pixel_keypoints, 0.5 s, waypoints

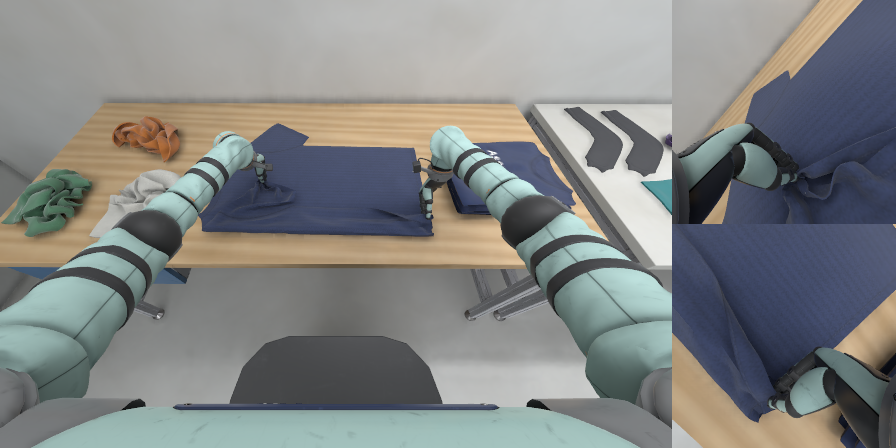R 260 -25 707, 0 100 9, 0 -9 100, 0, tips 12 30 105, 18 40 105, 4 42 106. L -236 -147 795, 0 62 79, 0 79 -62, 0, tips 11 -33 105, 18 -39 104, 4 -40 105. Base. Head 0 53. Camera 1414, 0 -55 -84

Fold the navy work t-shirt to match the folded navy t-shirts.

R590423500590486500587485500t502517492i499495497m500500497 L417383504426435501428426508t503487493i499502498m500497499 B500500500
